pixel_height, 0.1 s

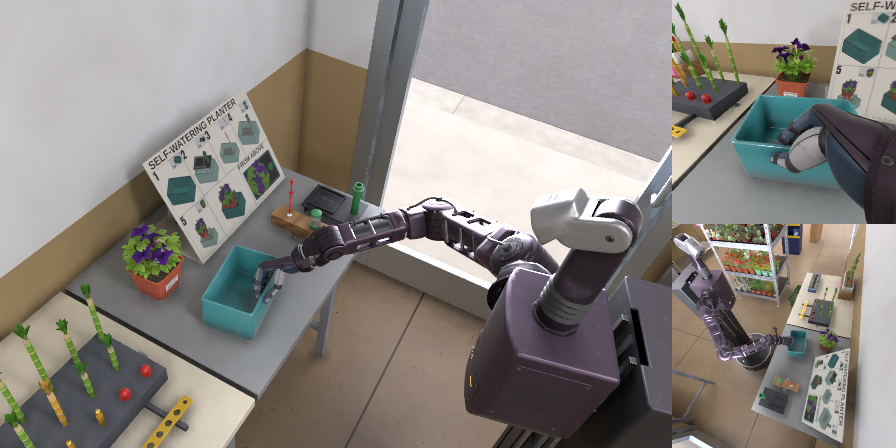R -60 995 770, -31 76 -57, -88 0 47, 3, tips 13 28 105, 18 43 105, 3 46 105, -11 47 102, -23 48 93. Base. Camera 1084, 8 69 72, 99 -11 0

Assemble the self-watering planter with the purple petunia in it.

R268290089500505499497t501507498i500498499m500498499r500498499l500497499 B500500500
